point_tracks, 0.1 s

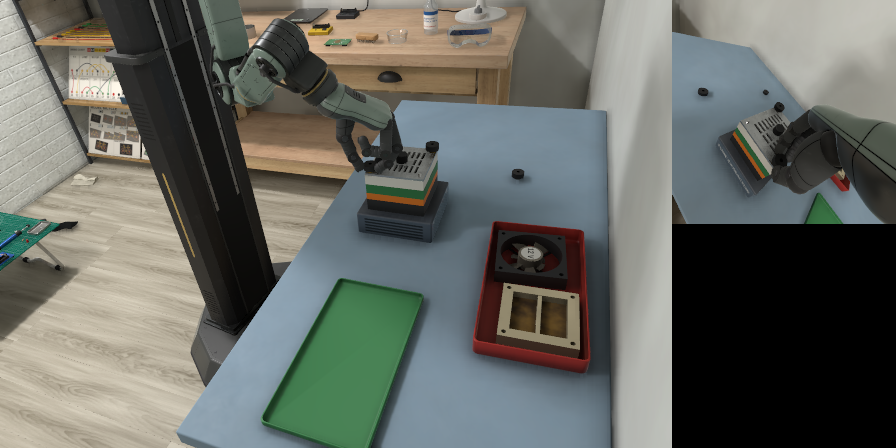R 62 -115 932, 11 79 60, 99 -10 -6, 17, tips 20 38 148, 31 75 150, 8 73 150, -13 48 79. Camera 623, -12 -79 -60
0: (363.2, 99.9, 0.859)
1: (358.3, 161.8, 0.933)
2: (378.4, 159.7, 0.930)
3: (0.020, 0.038, 0.148)
4: (0.031, 0.075, 0.150)
5: (0.008, 0.073, 0.150)
6: (-0.013, 0.048, 0.079)

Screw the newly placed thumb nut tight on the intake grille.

0: (363.2, 99.4, 0.861)
1: (362.8, 160.1, 0.935)
2: (373.5, 160.7, 0.929)
3: (0.022, 0.056, 0.142)
4: (0.030, 0.067, 0.147)
5: (0.008, 0.065, 0.146)
6: (-0.013, 0.048, 0.076)
